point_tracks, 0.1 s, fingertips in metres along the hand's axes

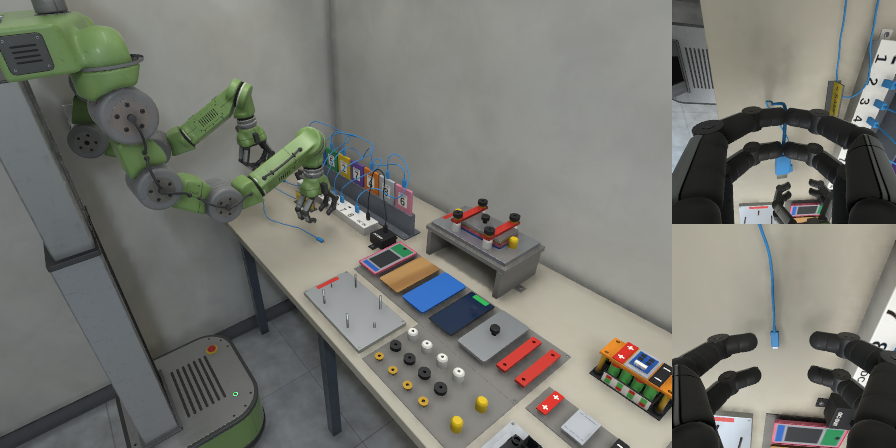R -58 -22 1303, 6 84 54, 72 -41 56, 44, tips 18 -30 131, 18 30 131, -18 30 130, -18 -30 131. L -260 -191 1390, 14 82 56, 78 -44 44, 0, tips 18 7 132, 18 -5 132, -18 -8 132, -18 7 132. Base. Camera 1557, -5 -84 -54
0: (313.7, 182.4, 1.239)
1: (309.2, 220.2, 1.285)
2: (324.3, 212.2, 1.321)
3 thumb: (0.018, -0.030, 0.131)
4 index: (0.018, 0.030, 0.131)
5 middle: (-0.018, 0.030, 0.130)
6 ring: (-0.018, -0.030, 0.131)
10: (249.4, 133.7, 1.323)
11: (261.1, 165.8, 1.394)
12: (256.0, 168.0, 1.385)
13 thumb: (0.018, 0.007, 0.132)
14 index: (0.018, -0.005, 0.132)
15 middle: (-0.018, -0.008, 0.132)
16 ring: (-0.018, 0.007, 0.132)
base: (0.000, 0.000, 0.000)

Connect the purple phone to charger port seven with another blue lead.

0: (313.7, 182.5, 1.239)
1: (309.3, 220.2, 1.285)
2: (324.4, 212.2, 1.321)
6 ring: (-0.018, -0.030, 0.130)
10: (249.5, 133.8, 1.324)
11: (261.3, 165.9, 1.394)
12: (256.2, 168.1, 1.386)
13 thumb: (0.018, -0.003, 0.125)
14 index: (0.018, 0.010, 0.122)
15 middle: (-0.018, 0.007, 0.123)
16 ring: (-0.018, -0.007, 0.122)
